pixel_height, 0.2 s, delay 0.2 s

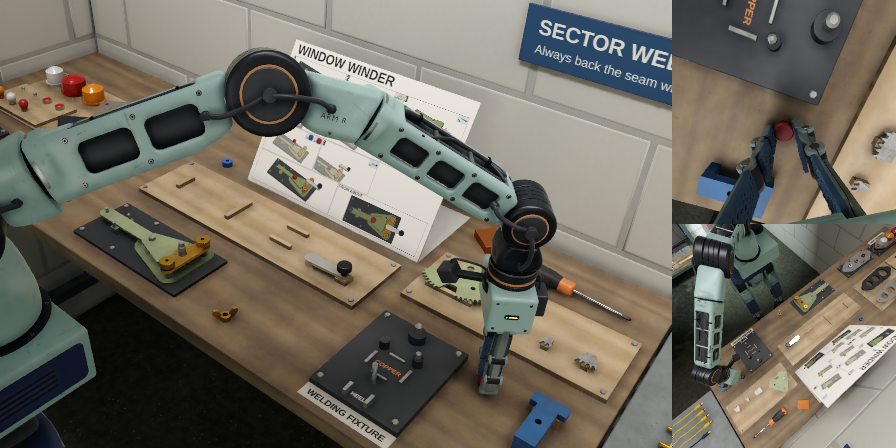R 255 772 734, 0 100 0, 7 0 100, 25. Base. Camera 798, 2 58 82, 100 -4 0

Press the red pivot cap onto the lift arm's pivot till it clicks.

R481345071500497500493
